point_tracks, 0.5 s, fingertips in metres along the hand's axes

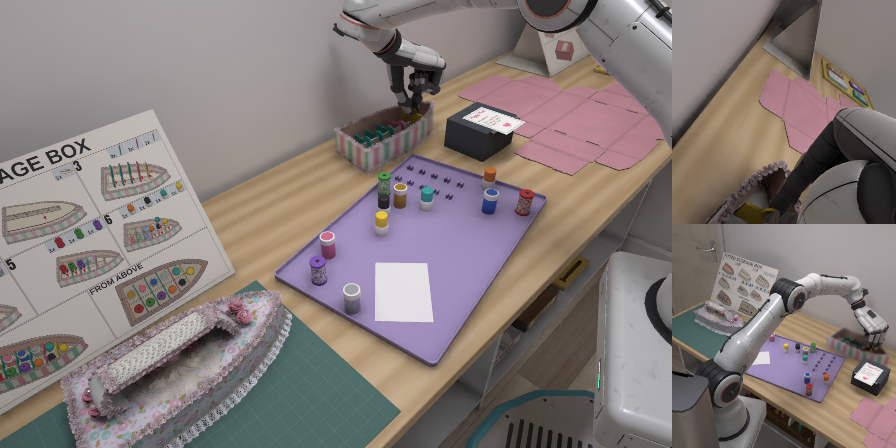R 185 -285 1110, 15 73 67, 81 -47 34, 0, tips 21 56 176, 23 75 178, 9 64 89, -14 61 79, -31 59 72. Base. Camera 570, -5 -77 -64
0: (409.6, 57.1, 1.030)
1: (408.3, 106.8, 1.107)
2: (414.6, 103.7, 1.114)
3 thumb: (0.021, 0.056, 0.176)
4 index: (0.023, 0.075, 0.178)
5 middle: (0.009, 0.064, 0.089)
6 ring: (-0.014, 0.061, 0.079)
7 little: (-0.031, 0.059, 0.072)
base: (0.000, 0.000, 0.000)

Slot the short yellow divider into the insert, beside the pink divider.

0: (409.3, 63.9, 1.039)
1: (407.9, 112.7, 1.116)
2: (414.1, 109.5, 1.123)
3 thumb: (0.022, 0.068, 0.172)
4 index: (0.025, 0.063, 0.174)
6 ring: (-0.015, 0.062, 0.079)
